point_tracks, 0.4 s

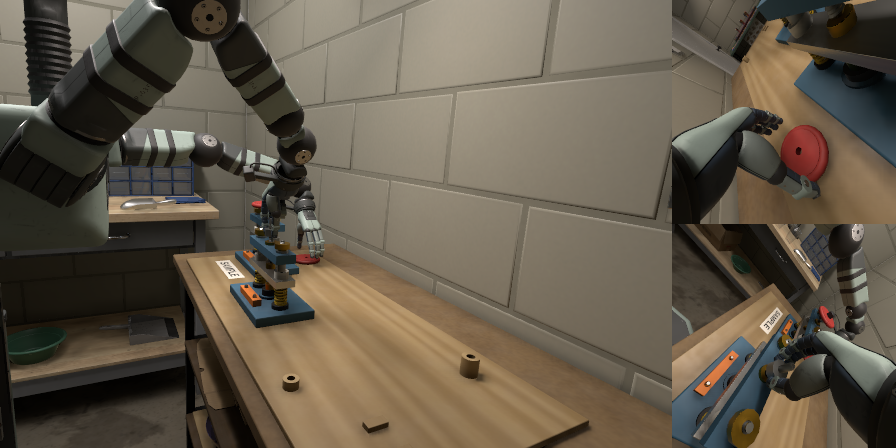R -131 14 841, -6 98 19, -40 -20 89, 18, tips 11 25 104, 19 56 105, 4 55 105, -9 36 47. L -87 78 1201, -6 98 20, -47 -20 86, 81, tips 13 13 102, 17 -92 103, 4 -92 104, -11 -93 101. Base. Camera 353, 6 -98 -19
0: (272.9, 170.7, 0.818)
1: (273.4, 231.7, 0.823)
2: (268.4, 227.7, 0.858)
3: (0.011, 0.025, 0.104)
4: (0.019, 0.056, 0.105)
5: (0.004, 0.055, 0.105)
6: (-0.009, 0.036, 0.047)
10: (307.1, 209.1, 1.177)
11: (298.6, 245.4, 1.244)
12: (312.5, 254.2, 1.157)
13: (0.013, 0.013, 0.102)
14: (0.017, -0.092, 0.103)
15: (0.004, -0.092, 0.104)
16: (-0.011, -0.093, 0.101)
base: (0.000, 0.000, 0.000)

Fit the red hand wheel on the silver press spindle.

0: (272.9, 170.5, 0.818)
1: (272.4, 230.7, 0.830)
2: (270.5, 228.2, 0.852)
3: (0.017, 0.057, 0.088)
4: (0.017, 0.039, 0.099)
5: (0.004, 0.038, 0.098)
10: (307.1, 209.3, 1.178)
11: (298.6, 245.5, 1.245)
12: (312.5, 254.3, 1.158)
15: (0.004, -0.093, 0.104)
16: (-0.011, -0.092, 0.101)
